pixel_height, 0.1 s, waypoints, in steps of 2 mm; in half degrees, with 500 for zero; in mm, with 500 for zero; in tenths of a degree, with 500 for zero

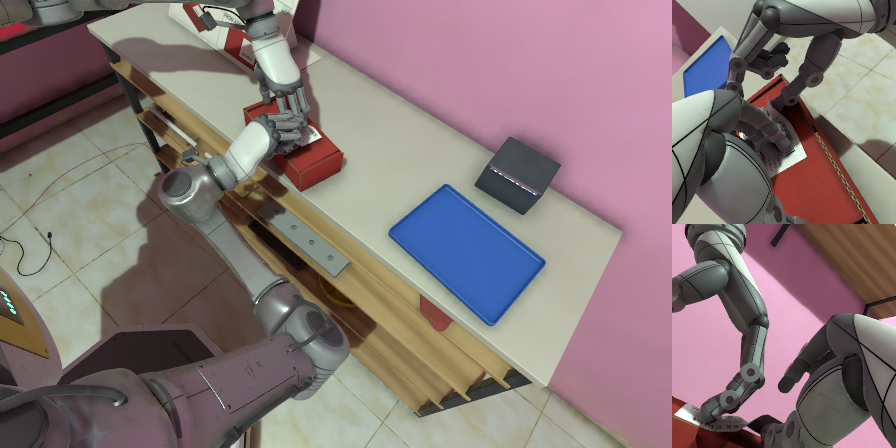R -32 514 526, 73 40 56, 38 -91 17, 20, tips 14 24 135, 16 74 135, 7 47 80, -11 43 71. L -80 536 608, -5 99 9, -61 -10 78, 67, tips 12 -9 134, 25 -92 135, 6 -92 134, -12 -95 131. Base. Camera 1372, 7 84 53, 100 -9 0

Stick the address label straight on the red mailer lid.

R295138429499499499496t501505499i500499500m500500500r500500500 L275115412503499504504t500499500i499496500m500496502r500500500 B501500500
